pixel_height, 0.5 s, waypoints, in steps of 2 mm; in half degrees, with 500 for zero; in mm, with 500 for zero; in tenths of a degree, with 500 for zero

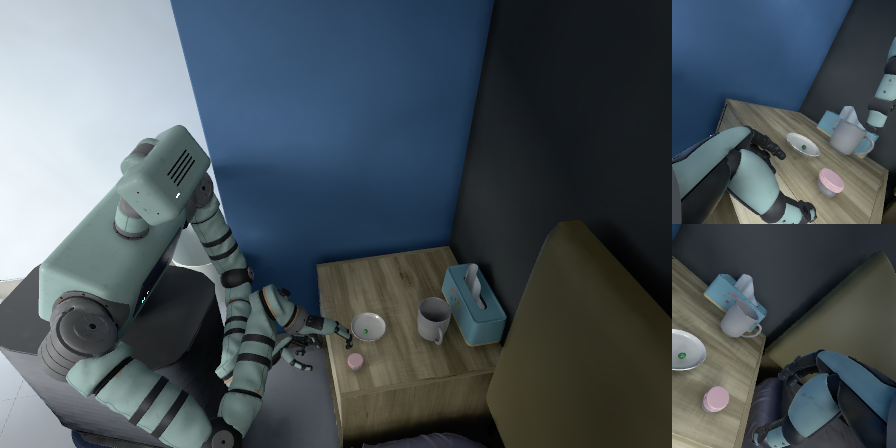R -34 907 615, 25 97 -3, 96 -26 -13, 58, tips 13 4 104, 20 74 105, 5 75 105. L -95 1012 652, 92 34 -17, -18 0 -98, 40, tips 13 -3 104, 13 -75 105, 5 -37 62. Base. Camera 1546, -2 65 76, 100 3 0

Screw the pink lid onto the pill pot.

done
